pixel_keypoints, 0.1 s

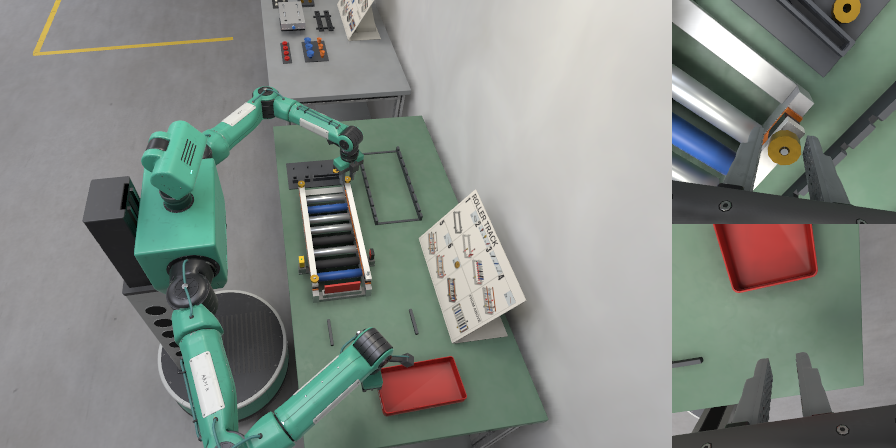R 76 407 1151, -3 60 80, 15 79 -59, 22. L 43 -175 1704, -4 61 79, 80 -46 38, 36. Base. Camera 1350, 3 -61 -80

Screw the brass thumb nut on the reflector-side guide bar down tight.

R532704500526716500529740500 L512399499516427500504436499 B500500500
